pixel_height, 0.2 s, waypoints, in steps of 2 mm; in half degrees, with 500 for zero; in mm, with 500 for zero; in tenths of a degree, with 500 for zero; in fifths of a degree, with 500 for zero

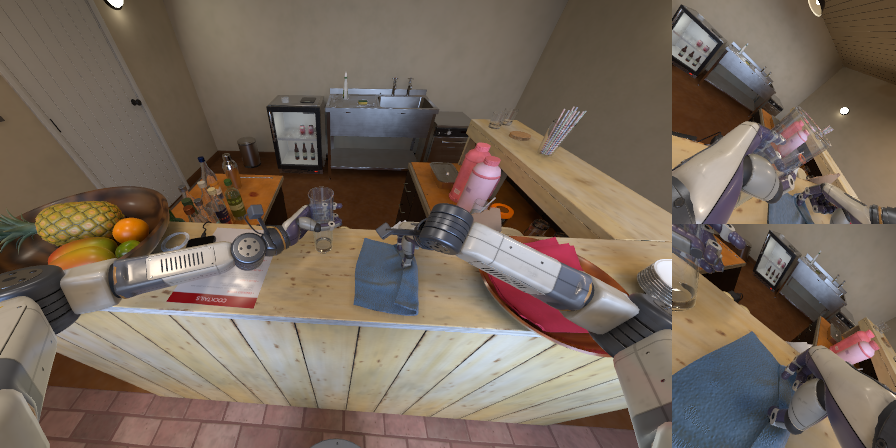R 178 465 390, -1 100 0, 2 0 100, 28, tips 15 17 124, 15 76 126, 6 44 74, -10 40 66, -21 39 59. L 3 373 430, 100 7 2, 2 0 -100, 27, tips 15 -33 122, 21 -96 127, 4 -54 124, -12 -73 122, -28 -77 109. Base. Head 2 42. Camera 1584, 0 67 74, 100 0 0

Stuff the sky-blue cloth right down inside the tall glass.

R402254559499500500499t500500500i500498499m500500500r500500500l500500500 L336218605500500500485t501487497i500504500m500503499r500500500l500500500 B500500500
